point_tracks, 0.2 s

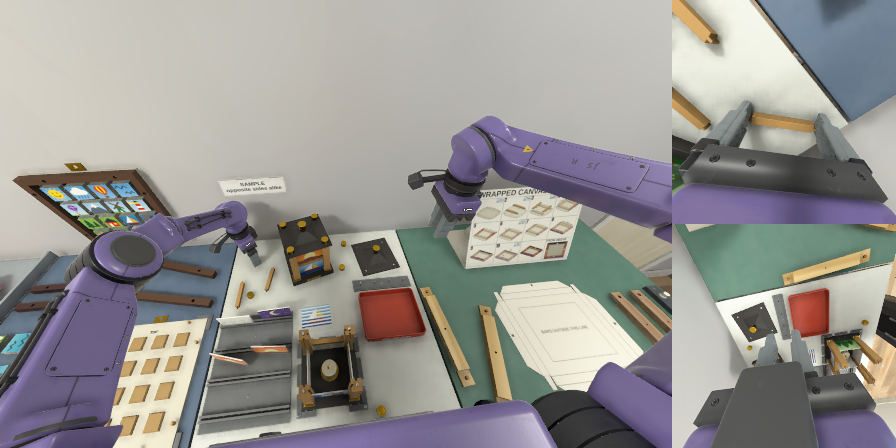R 242 10 531, 0 67 74, 9 74 -67, 22. L -316 112 827, 0 67 74, -67 -55 50, 88. Base. Camera 701, 0 -67 -74
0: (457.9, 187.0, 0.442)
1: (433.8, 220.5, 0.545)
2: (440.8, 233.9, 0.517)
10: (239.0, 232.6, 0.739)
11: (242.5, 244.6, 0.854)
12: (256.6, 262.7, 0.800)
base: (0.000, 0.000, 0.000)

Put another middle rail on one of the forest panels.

0: (457.9, 187.0, 0.441)
1: (433.9, 220.5, 0.545)
2: (440.8, 233.9, 0.516)
10: (238.6, 228.5, 0.727)
11: (242.1, 242.1, 0.840)
12: (254.3, 259.9, 0.787)
